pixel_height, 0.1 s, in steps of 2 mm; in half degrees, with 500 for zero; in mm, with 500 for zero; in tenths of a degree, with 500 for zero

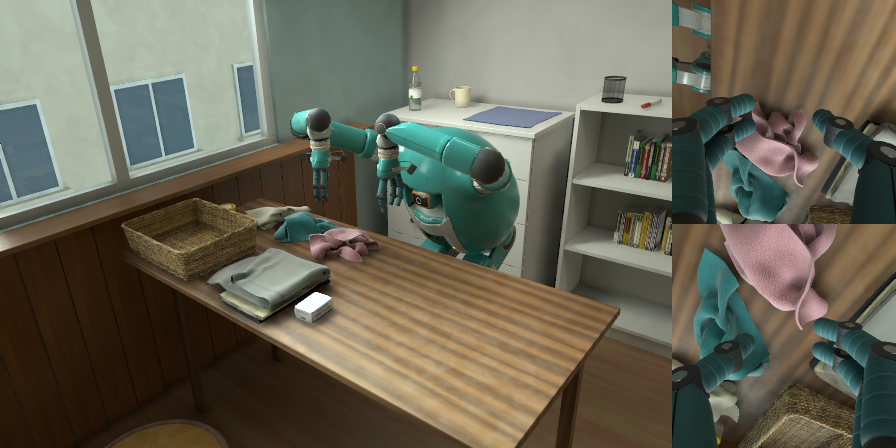R -75 597 1613, -1 100 0, -13 0 -99, 50, tips 0 -34 146, 12 33 147, -12 33 147. L 124 602 1502, 0 100 1, -53 0 -85, 49, tips 0 34 146, 12 -33 147, -12 -33 147. Base. Camera 1557, -2 40 92, 100 6 0

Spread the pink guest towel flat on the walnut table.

R322194478500500500501t500500500i500500500m500500500 L389203477500500500501t500500500i500500500m500500500 B500500500
